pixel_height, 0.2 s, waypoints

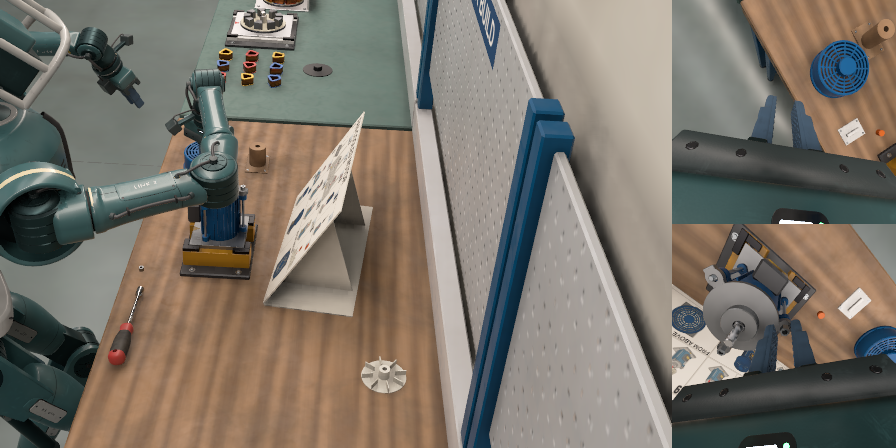R -220 1020 1640, 0 100 1, -77 0 64, 18. L -445 1026 1959, 34 87 37, 73 0 -68, 20. Base. Camera 1211, 3 57 82, 100 -6 0

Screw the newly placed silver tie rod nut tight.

R209169190500488500500 B500500500
